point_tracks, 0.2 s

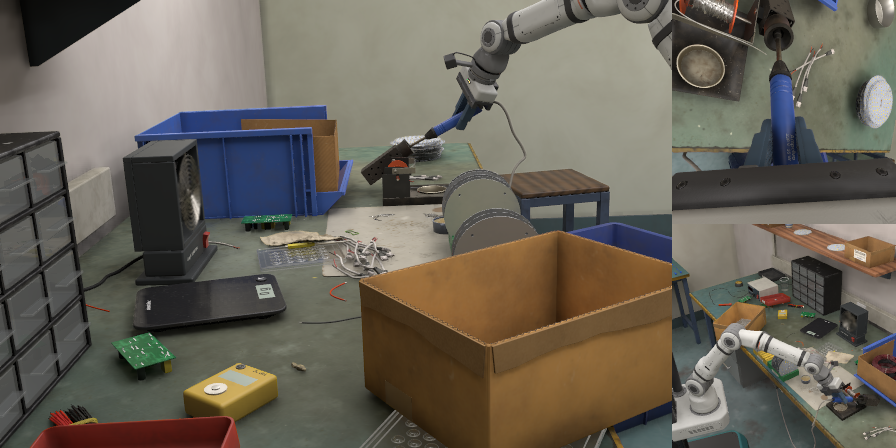R 284 -238 1833, -30 70 64, -21 -71 68, 22. Camera 1201, -5 -96 -27
0: (480.1, 76.4, 1.756)
1: (461.3, 125.1, 1.818)
2: (455.5, 113.8, 1.847)

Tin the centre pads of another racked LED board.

0: (497.4, 66.0, 1.746)
1: (476.4, 112.5, 1.816)
2: (473.5, 107.1, 1.830)
